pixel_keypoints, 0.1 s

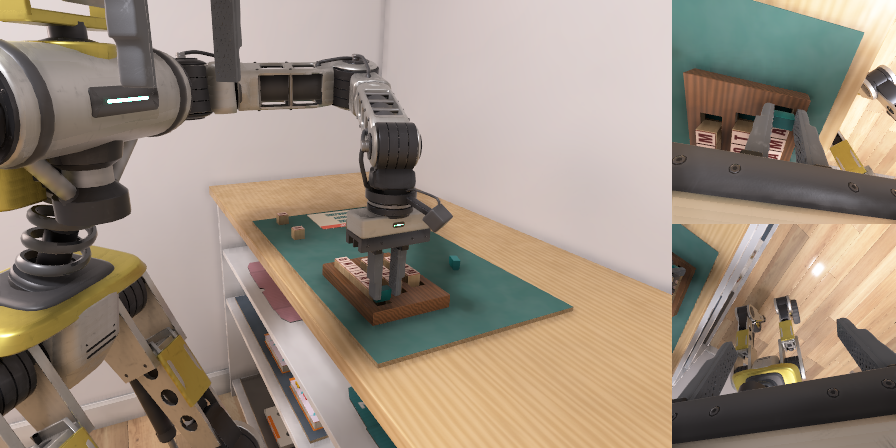R -110 -118 340, -2 94 33, -26 32 -91, 110. L 72 94 664, -2 94 33, -90 13 -41, 23. Base. Camera 365, 2 -94 -33

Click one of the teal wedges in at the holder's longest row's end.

R337079500 L552471496542590504554586490
